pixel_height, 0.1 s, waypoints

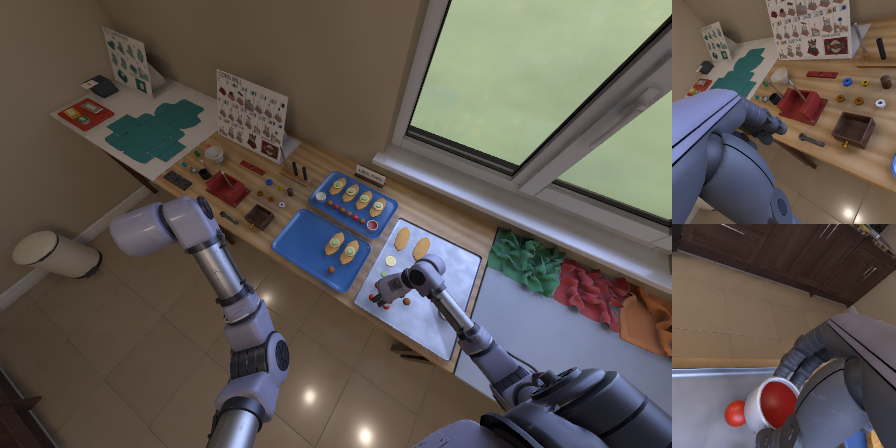R 184 833 153, 0 100 0, -93 0 -35, 44, tips 15 16 125, 23 75 125, 5 75 125, -12 41 59, -27 39 54. L -340 523 270, 0 100 0, 42 0 -91, 96, tips 15 12 123, 26 -105 124, 5 -106 125, -16 -106 122, -40 -102 103. Base. Camera 913, 0 88 48, 100 0 0

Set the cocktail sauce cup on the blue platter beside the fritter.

R378293081500500500485t500506500i500497500m500498500r500500501l500500500 L206229390500500500500 B500501500
